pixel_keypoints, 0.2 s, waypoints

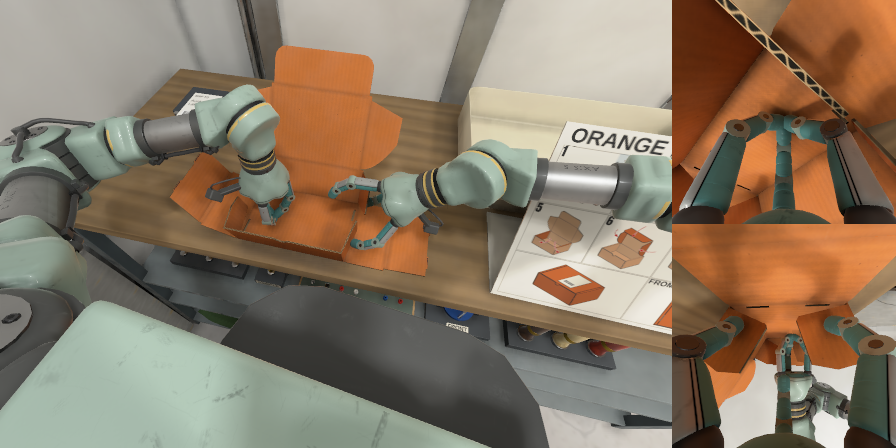R 36 -22 577, -71 20 67, -57 39 -72, 100, tips 0 -58 146, 50 29 147, -50 29 147. L -132 -20 633, -1 56 83, -85 -43 29, 0, tips 0 6 143, 6 -3 143, -5 -3 143. Base. Head 19 55. Camera 1363, 0 -57 -82

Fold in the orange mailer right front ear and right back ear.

R564453505527464504494498503t500500501i500500500m500500500 L428432514433484514445494508t500485491i480512485m520512485 B500500500
